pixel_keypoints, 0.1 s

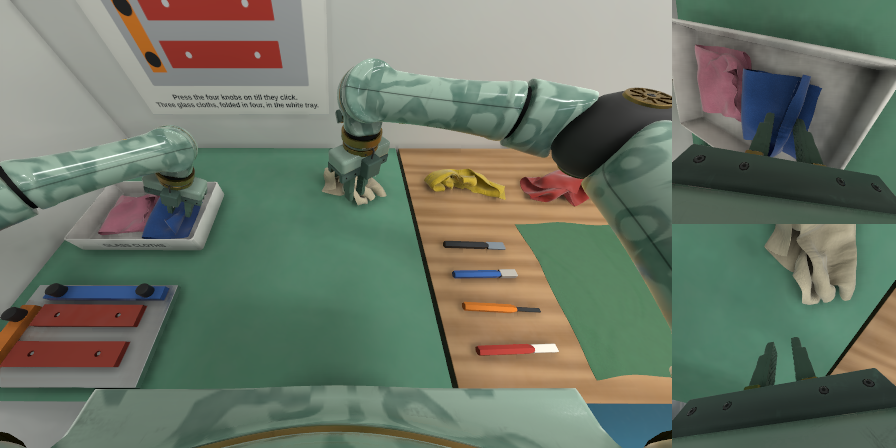R 42 -72 502, -1 58 82, 82 -47 34, 22. L -403 -36 579, -44 52 74, 90 25 36, 28. Base. Head 0 55. Camera 1291, 0 -57 -82

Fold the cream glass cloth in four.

R523382500 L340430497355480498334473499 B500500500 E499500
